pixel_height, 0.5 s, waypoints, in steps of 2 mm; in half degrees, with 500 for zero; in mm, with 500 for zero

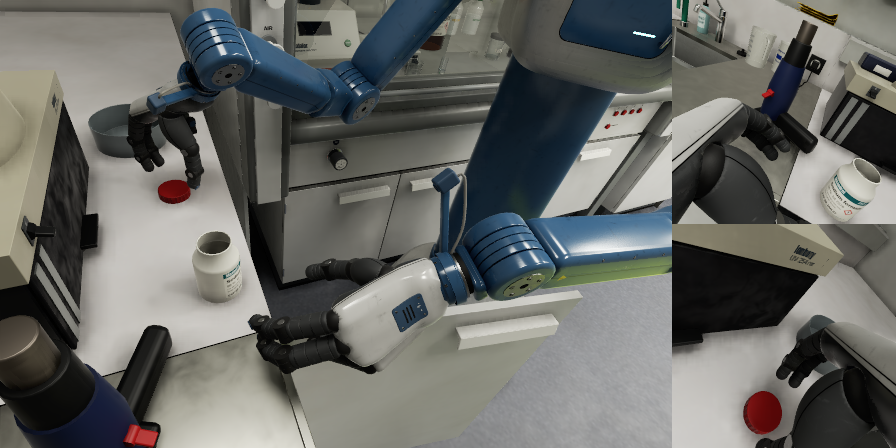R -264 451 611, 1 100 -1, -87 1 50, 82, tips 21 15 176, 34 118 178, 9 118 178, -14 57 94, -30 55 85. L -11 432 316, -72 55 43, 51 0 86, 96, tips 21 -8 177, 34 -125 178, 9 -125 178, -14 -58 93, -31 -55 85. Camera 1411, 7 67 74, 99 -11 0

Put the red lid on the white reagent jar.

R172175472501500500499t500500500i500500500m500499500r500500500l499500500 L292298490500500500501t500499500i500499500m500500500r500500500l501500500
